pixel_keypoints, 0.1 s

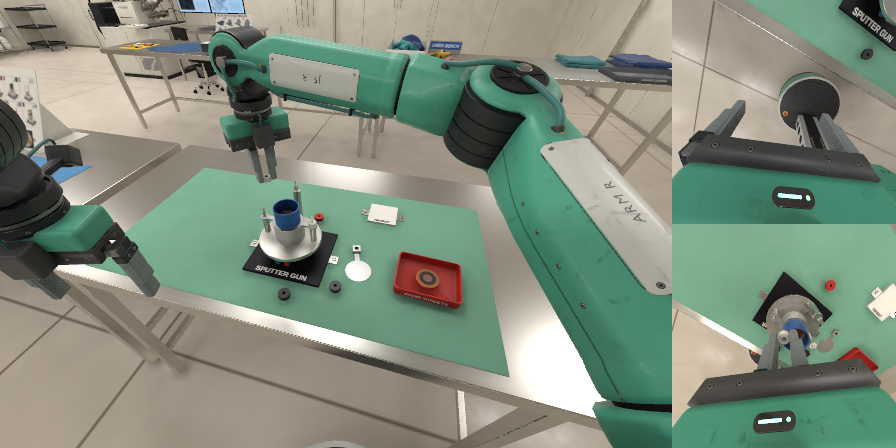R -144 -103 542, 0 74 67, 85 -36 39, 17. L -307 83 347, 0 74 68, 100 -2 3, 110. Camera 503, 0 -74 -68

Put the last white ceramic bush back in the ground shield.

R412373543419455543428451530 L199491501318590501219594501
